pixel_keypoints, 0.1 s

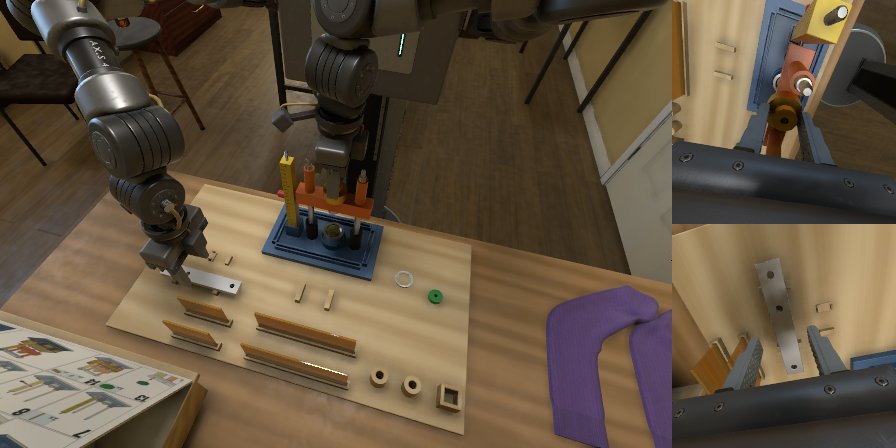R -269 80 646, -3 60 80, 27 -76 59, 53. L -1 -72 608, -4 60 80, 21 -78 59, 35. Base. Camera 1442, 2 -61 -80

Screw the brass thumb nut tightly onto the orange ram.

R335506500347587500367538500 L502354501494422499504454503 B500500500
